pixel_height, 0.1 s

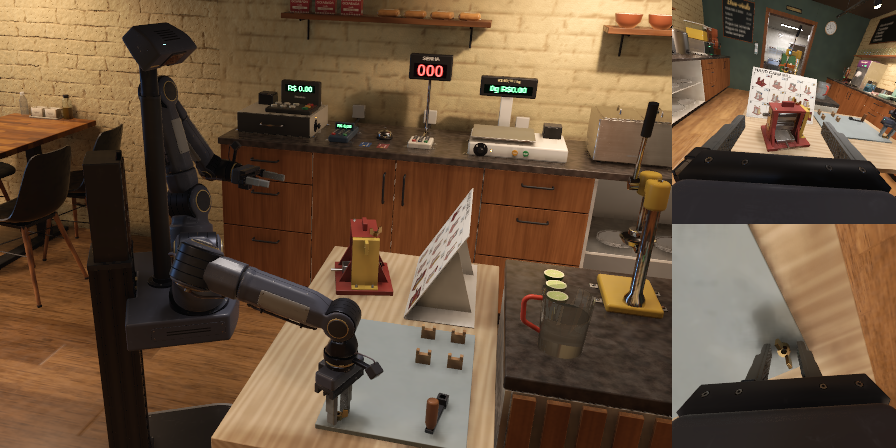R 30 860 1124, 0 100 0, -58 0 -81, 36. L -181 619 1965, 94 7 -34, -33 -11 -94, 110. Base. Camera 886, 1 36 93, 100 -3 0

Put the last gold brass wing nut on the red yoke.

R338411027499500500464 L272180267500500500500 B500500500
